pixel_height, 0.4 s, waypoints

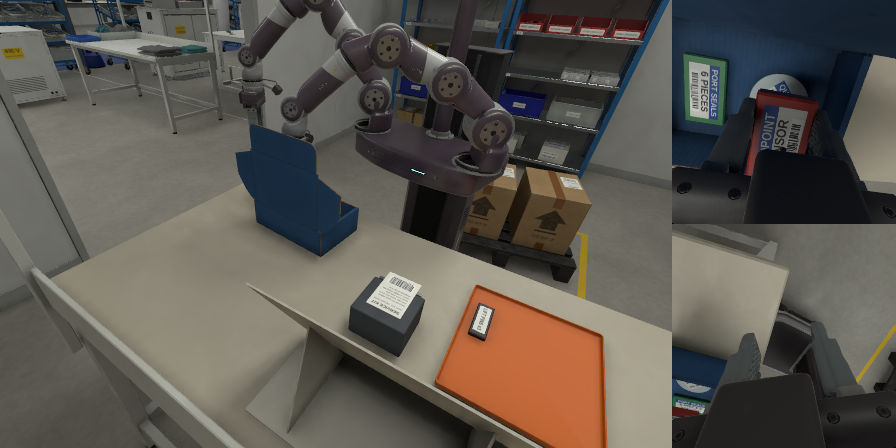R -260 392 1164, 0 100 0, 11 0 99, 48. L -117 471 874, -9 99 -13, -79 0 61, 51. Base. Camera 592, 2 56 83, 100 -4 0

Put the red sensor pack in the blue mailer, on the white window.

R256126201500499501500 L289198082500500500495 B500500500
